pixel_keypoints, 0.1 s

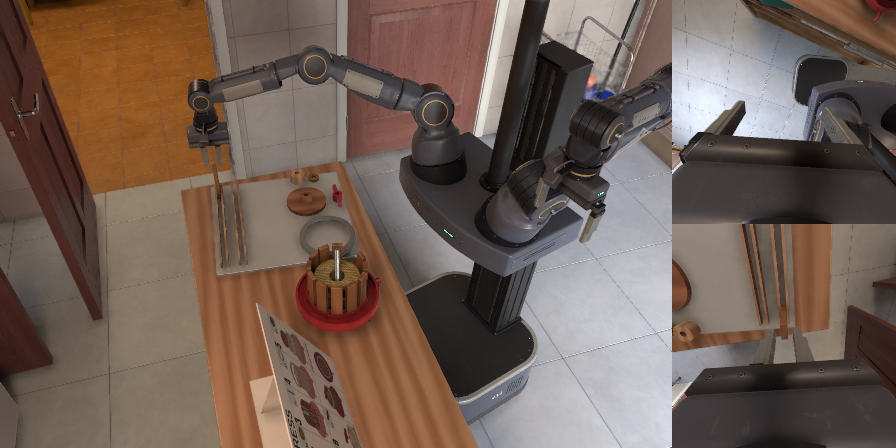R -356 -180 1759, 0 72 70, -98 14 -14, 25. L 450 -12 1202, 0 72 70, -52 -59 61, 110. Base. Camera 1233, 0 -72 -69

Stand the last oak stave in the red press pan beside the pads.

R371357502385407501370410501 L740420500 B500500500
